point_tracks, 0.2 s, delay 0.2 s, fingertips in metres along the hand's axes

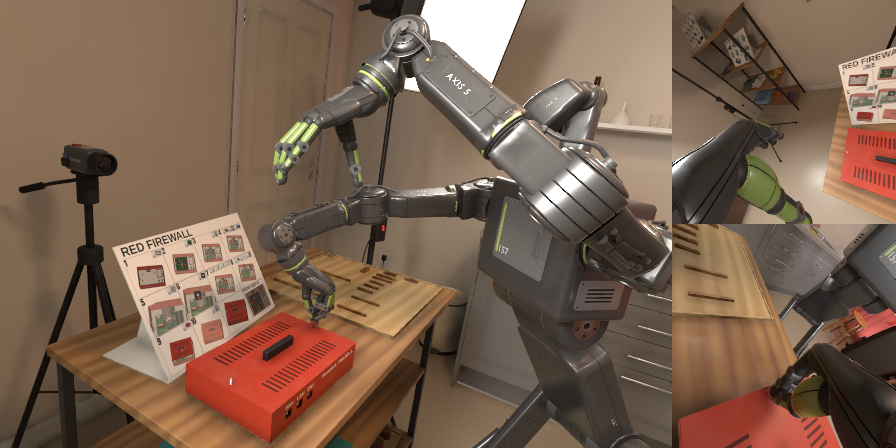R -50 217 986, -10 97 24, 97 5 22, 0, tips 14 41 125, 23 48 125, 6 51 125, -10 41 64, -21 39 58. L -23 -70 618, -11 96 25, 97 4 25, 96, tips 15 12 123, 21 -106 124, 4 -106 125, -13 -107 122, -28 -104 102. Base. Camera 568, 11 -96 -25
0: (318.6, 266.4, 0.957)
1: (309.8, 313.6, 0.984)
2: (318.0, 313.6, 0.988)
3 thumb: (0.014, 0.041, 0.125)
4 index: (0.023, 0.048, 0.125)
5 middle: (0.006, 0.051, 0.125)
6 ring: (-0.010, 0.041, 0.064)
7 little: (-0.021, 0.039, 0.058)
10: (327.7, 92.8, 0.587)
11: (356.5, 178.8, 0.632)
12: (280.8, 173.5, 0.603)
13 thumb: (0.015, 0.012, 0.123)
14 index: (0.021, -0.106, 0.124)
15 middle: (0.004, -0.106, 0.125)
16 ring: (-0.013, -0.107, 0.122)
17 little: (-0.028, -0.104, 0.102)
base: (0.000, 0.000, 0.000)

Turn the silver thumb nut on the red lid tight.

0: (318.6, 269.1, 0.962)
1: (309.9, 314.6, 0.995)
2: (317.3, 316.9, 0.988)
3 thumb: (0.016, 0.050, 0.122)
4 index: (0.023, 0.047, 0.124)
5 middle: (0.006, 0.048, 0.123)
6 ring: (-0.010, 0.041, 0.063)
7 little: (-0.021, 0.039, 0.057)
10: (327.5, 92.9, 0.588)
11: (356.3, 178.9, 0.633)
12: (280.7, 173.5, 0.603)
